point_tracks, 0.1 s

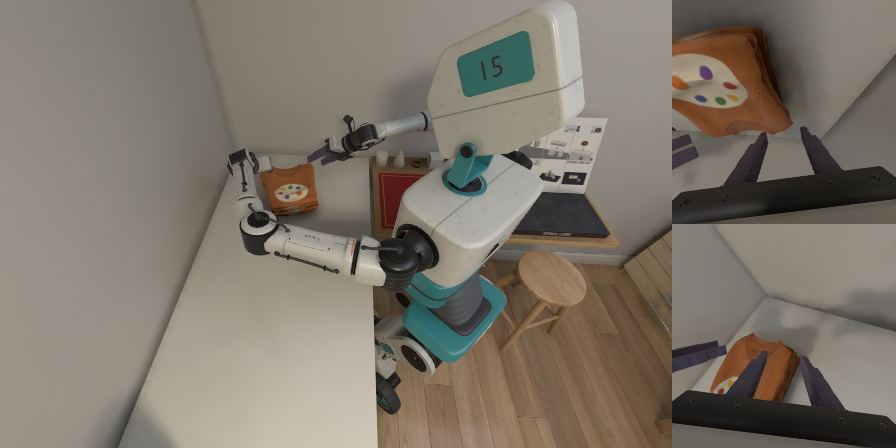R -74 -251 1213, -69 19 70, 71 3 70, 60. L -284 -197 1163, -2 -5 100, -98 20 -1, 60. Base. Camera 1675, 1 -64 -77
0: (337.4, 148.6, 1.130)
1: (308.3, 157.7, 1.185)
2: (323.7, 161.2, 1.241)
10: (252.1, 166.7, 1.043)
11: (249.5, 173.0, 1.162)
12: (270.3, 168.9, 1.163)
base: (0.000, 0.000, 0.000)

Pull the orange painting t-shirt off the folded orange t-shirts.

0: (336.4, 149.7, 1.134)
1: (309.6, 159.4, 1.196)
2: (320.9, 162.1, 1.238)
10: (253.0, 165.3, 1.050)
11: (251.3, 173.4, 1.170)
12: (270.4, 168.4, 1.171)
